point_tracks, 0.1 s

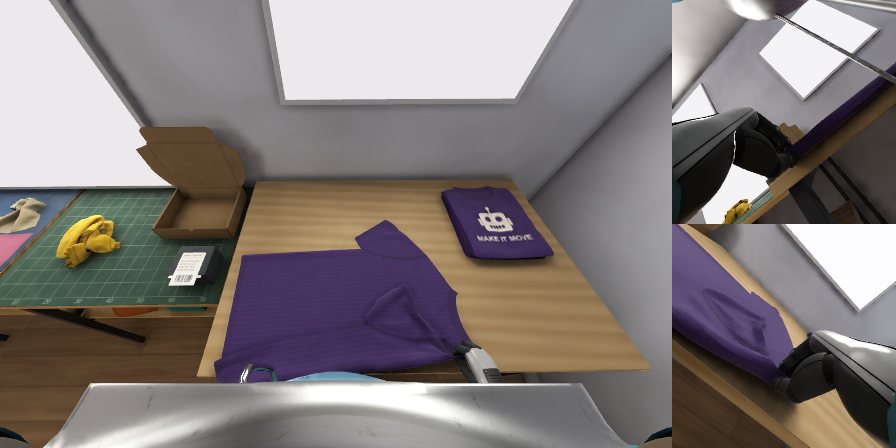R 308 339 562, 0 35 94, -2 -94 35, 0, tips 16 43 122, 20 58 125, 4 57 125. L -284 403 543, -1 -37 93, 1 93 37, 0, tips 17 -41 123, 22 -55 126, 6 -52 124. Base. Head 0 52. Camera 690, 0 -62 -79
0: (489.1, 371.5, 0.449)
1: (458.8, 363.0, 0.558)
2: (457.2, 353.8, 0.565)
3: (0.016, 0.043, 0.122)
4: (0.020, 0.058, 0.125)
5: (0.004, 0.057, 0.125)
10: (188.4, 455.4, 0.431)
11: (218.8, 392.0, 0.547)
12: (217.1, 386.6, 0.539)
13: (0.017, -0.041, 0.123)
14: (0.022, -0.055, 0.126)
15: (0.006, -0.052, 0.124)
base: (0.000, 0.000, 0.000)
head: (0.000, 0.908)

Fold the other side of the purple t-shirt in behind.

0: (489.1, 371.6, 0.449)
1: (458.9, 363.0, 0.558)
2: (457.2, 353.9, 0.565)
3: (0.020, 0.074, 0.104)
4: (0.020, 0.033, 0.113)
5: (0.005, 0.044, 0.119)
10: (188.5, 456.1, 0.432)
11: (218.8, 392.6, 0.547)
12: (217.2, 387.2, 0.539)
13: (0.017, -0.051, 0.119)
14: (0.020, -0.047, 0.122)
15: (0.005, -0.051, 0.123)
